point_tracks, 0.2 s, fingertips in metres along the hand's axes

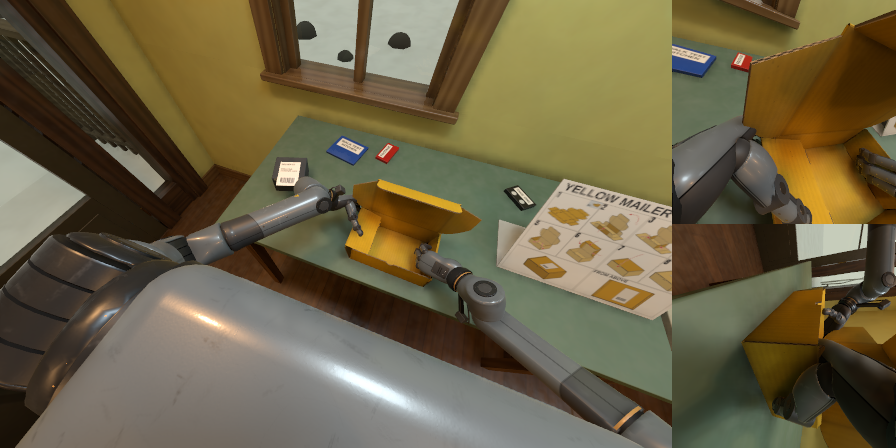R 292 105 710, 29 -22 93, -91 -35 20, 11, tips 14 29 123, 24 56 124, 6 57 123, -13 55 121. L 98 -7 732, 60 76 25, -43 57 -70, 96, tips 17 11 122, 29 -106 123, 6 -107 124, -18 -107 121. Base. Head 21 60. Camera 696, 0 -50 -87
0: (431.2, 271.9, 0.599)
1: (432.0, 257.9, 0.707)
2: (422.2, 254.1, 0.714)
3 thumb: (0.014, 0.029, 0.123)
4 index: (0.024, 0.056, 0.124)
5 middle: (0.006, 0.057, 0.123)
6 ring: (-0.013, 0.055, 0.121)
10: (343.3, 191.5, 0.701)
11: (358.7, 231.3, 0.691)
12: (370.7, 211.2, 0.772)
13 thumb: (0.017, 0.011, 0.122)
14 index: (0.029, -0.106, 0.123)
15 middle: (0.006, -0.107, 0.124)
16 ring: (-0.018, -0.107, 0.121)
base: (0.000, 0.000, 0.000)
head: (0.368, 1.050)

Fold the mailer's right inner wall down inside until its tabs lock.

0: (430.0, 272.9, 0.610)
1: (429.0, 257.9, 0.720)
2: (422.8, 255.6, 0.724)
3 thumb: (0.017, 0.034, 0.122)
4 index: (0.024, 0.055, 0.123)
5 middle: (0.006, 0.058, 0.123)
6 ring: (-0.013, 0.054, 0.120)
10: (343.5, 192.7, 0.706)
11: (358.3, 232.5, 0.698)
12: (370.5, 212.3, 0.778)
13 thumb: (0.009, 0.007, 0.121)
14 index: (0.029, -0.107, 0.123)
15 middle: (0.006, -0.108, 0.124)
16 ring: (-0.018, -0.104, 0.122)
base: (0.000, 0.000, 0.001)
